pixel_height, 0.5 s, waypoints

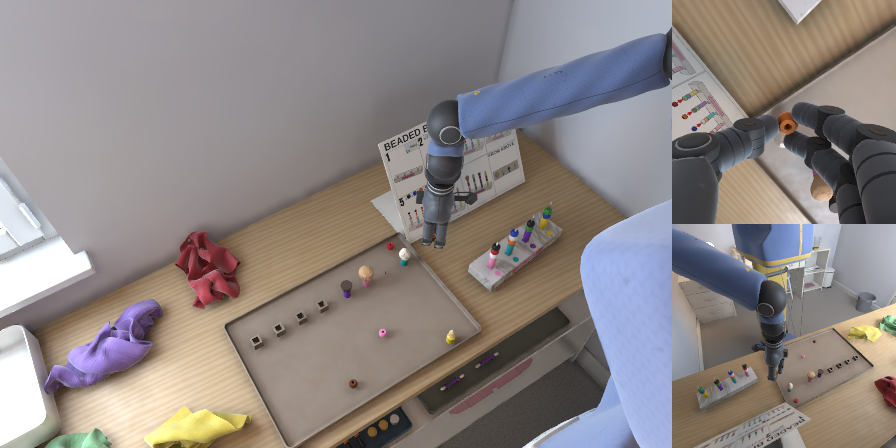R 172 1110 826, -1 100 4, -13 4 -99, 7, tips 0 -16 177, 15 16 178, -15 11 178. Base. Camera 1258, -5 79 61, 100 6 0

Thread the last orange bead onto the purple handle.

R480217172500477499493t500504498i500496499m500498499 B500500500
